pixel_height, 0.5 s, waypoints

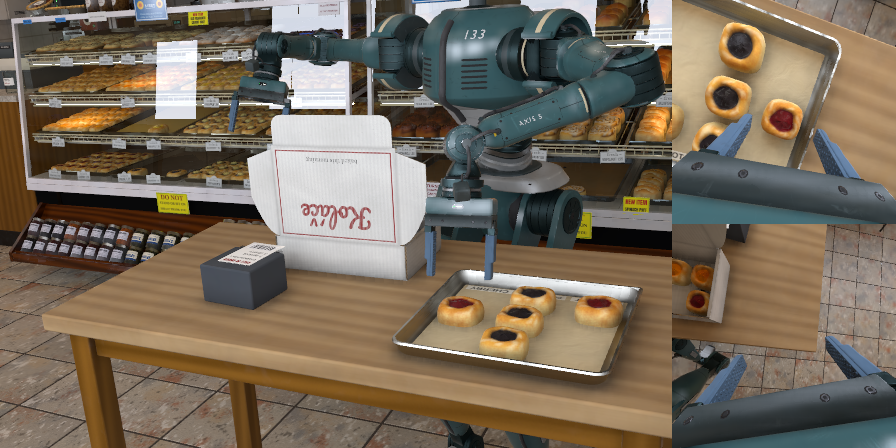R -214 321 1845, -24 90 -36, -97 -20 14, 110. L 169 471 1216, -9 97 -23, -92 0 38, 86. Base. Camera 559, -2 29 96, 100 8 0

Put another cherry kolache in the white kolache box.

R256129237 L460309020500508500497 B500500500
